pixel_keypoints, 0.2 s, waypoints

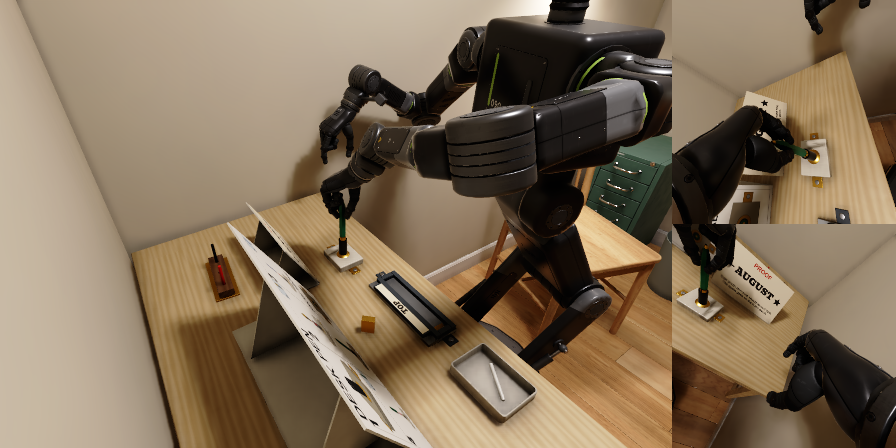R 3 -196 1093, 3 82 57, -86 31 -41, 42, tips 15 8 124, 15 85 126, 6 44 74, -10 40 66, -22 39 60. L 17 -27 895, 3 83 56, 83 29 -47, 6, tips 15 -37 124, 24 -57 126, 6 -58 126, -10 -40 57, -21 -40 52. Base. Camera 633, -3 -82 -57

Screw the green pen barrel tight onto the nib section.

R499337500510393502490403499t500500500i500500500m500500500r500500500l500500499 L505413500509484500504479500t500486495i498507498m500510495r500498499l500500500 B500500500
